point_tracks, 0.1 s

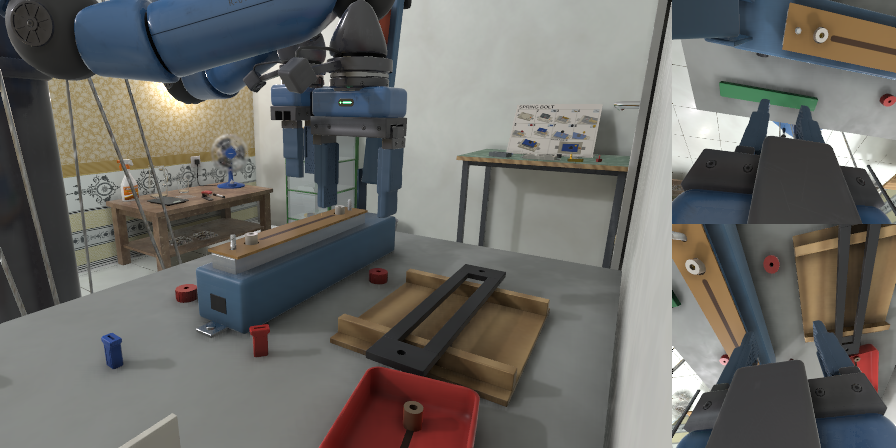R 23 -27 492, -1 97 25, 83 15 -54, 70. L -50 -89 674, 0 97 26, -57 21 -80, 36. Base. Camera 224, 1 -97 -25
0: (357.9, 90.1, 0.462)
1: (323.5, 194.8, 0.516)
2: (390.3, 204.5, 0.468)
10: (302.1, 86.7, 0.643)
11: (291.8, 168.6, 0.652)
12: (314.1, 164.8, 0.696)
base: (0.000, 0.000, 0.000)

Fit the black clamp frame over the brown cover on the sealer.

0: (400.4, 97.8, 0.436)
1: (359.7, 207.4, 0.491)
2: (434.4, 218.7, 0.442)
10: (302.1, 86.7, 0.643)
11: (291.9, 168.7, 0.652)
12: (314.1, 164.9, 0.696)
